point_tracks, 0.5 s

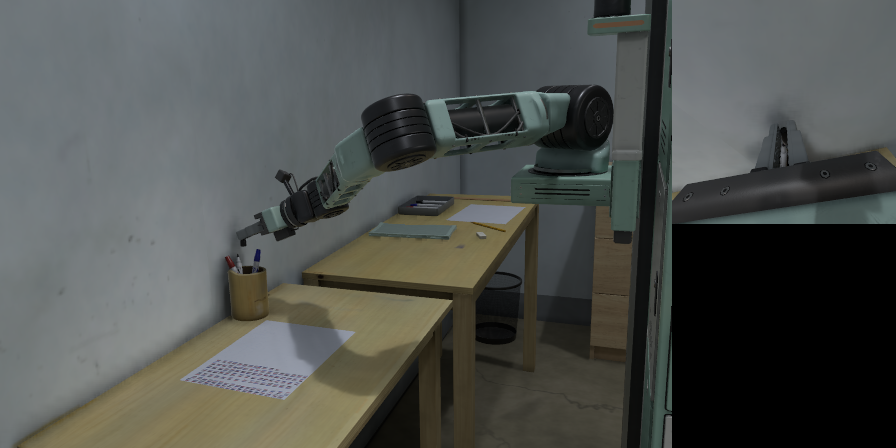R -202 21 1412, -83 34 44, 42 -13 90, 11. Camera 498, -5 -97 -22
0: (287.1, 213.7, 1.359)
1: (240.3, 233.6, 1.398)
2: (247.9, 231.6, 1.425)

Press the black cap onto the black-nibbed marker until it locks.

0: (283.5, 217.4, 1.358)
1: (238.0, 236.9, 1.402)
2: (243.1, 235.5, 1.420)
